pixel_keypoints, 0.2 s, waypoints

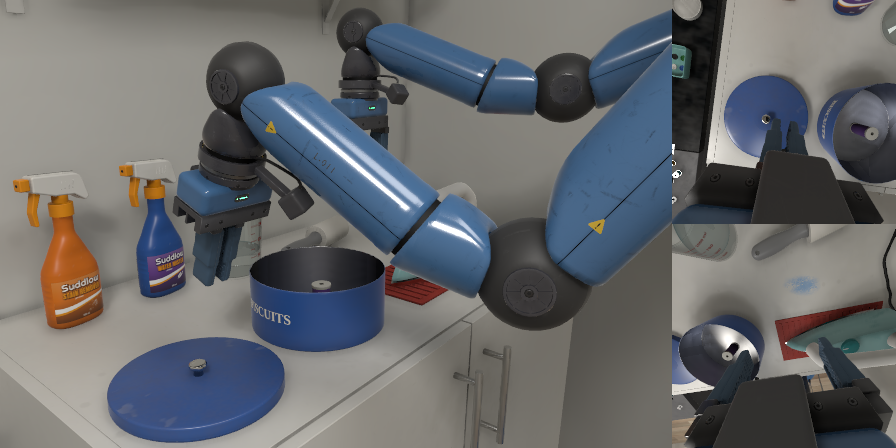R 40 -87 937, 1 96 26, 65 -20 73, 94. L -143 52 641, -25 85 47, 65 -21 73, 11. Camera 1217, -1 -96 -26

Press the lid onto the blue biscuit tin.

R523314501 L378503474389621503333655449
